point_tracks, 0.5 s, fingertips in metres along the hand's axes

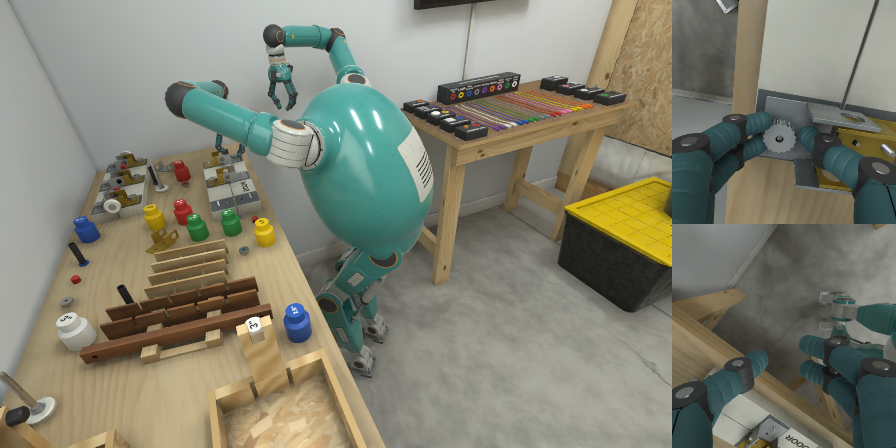R -197 -451 1330, 7 82 57, 91 18 -36, 25, tips 0 -22 145, 12 20 147, -12 20 147. L -396 -271 1349, 7 82 57, -87 33 -36, 23, tips 0 20 145, 12 -18 146, -12 -22 147. Base. Camera 1443, -7 -82 -57
0: (278.0, 70.8, 1.261)
1: (278.1, 104.1, 1.338)
2: (288.2, 104.8, 1.322)
3 thumb: (0.000, -0.022, 0.145)
4 index: (0.012, 0.020, 0.147)
5 middle: (-0.012, 0.020, 0.147)
10: (224.6, 122.3, 1.280)
11: (227.1, 154.3, 1.342)
12: (237.9, 151.4, 1.357)
13 thumb: (0.000, 0.020, 0.145)
14 index: (0.012, -0.018, 0.146)
15 middle: (-0.012, -0.022, 0.147)
base: (0.000, 0.000, 0.000)

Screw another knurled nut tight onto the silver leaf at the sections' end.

0: (278.0, 70.9, 1.262)
1: (278.1, 104.2, 1.339)
2: (288.2, 104.8, 1.323)
3 thumb: (0.000, -0.021, 0.145)
10: (225.0, 122.7, 1.284)
11: (228.2, 155.0, 1.341)
12: (237.4, 151.3, 1.365)
13 thumb: (0.000, 0.018, 0.146)
14 index: (0.012, -0.018, 0.147)
15 middle: (-0.012, -0.019, 0.146)
